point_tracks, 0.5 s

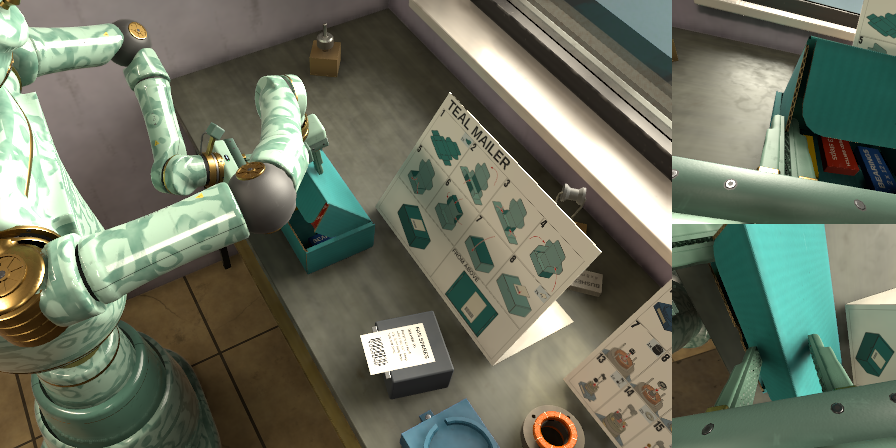R -61 -96 1265, 15 53 83, 89 -45 13, 50. L -129 -133 1366, 86 -18 47, 44 73 -53, 2. Base. Camera 1116, 0 -60 -80
0: (290.5, 132.6, 1.165)
1: (287.0, 180.9, 1.260)
2: (319.4, 165.1, 1.269)
10: (218.0, 166.9, 1.310)
11: (275.0, 162.4, 1.361)
12: (270.8, 155.1, 1.372)
base: (0.000, 0.000, 0.000)

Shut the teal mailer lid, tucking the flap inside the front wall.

0: (282.3, 140.1, 1.169)
1: (298.5, 179.2, 1.272)
2: (318.1, 166.0, 1.268)
10: (217.9, 166.9, 1.310)
11: (274.7, 162.0, 1.361)
12: (270.9, 155.5, 1.371)
